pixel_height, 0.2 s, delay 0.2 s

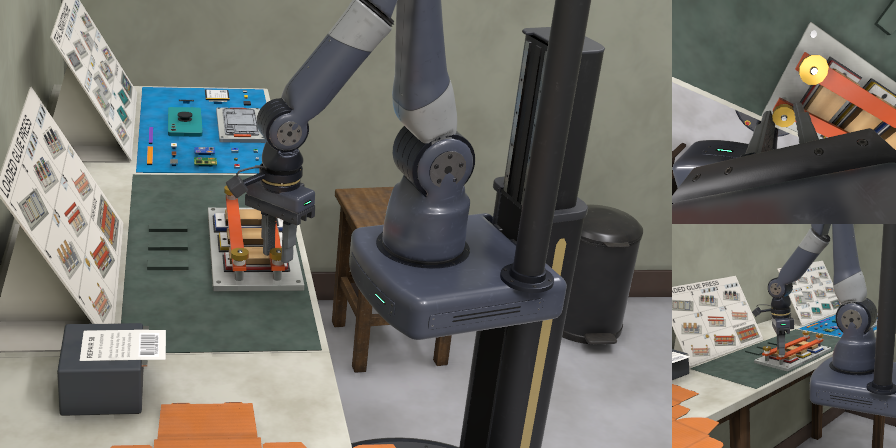R -40 834 1592, 1 100 0, -80 1 60, 29. Base. Camera 900, 3 44 90, 100 -7 0

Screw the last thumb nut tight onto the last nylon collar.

R277249066500501501515
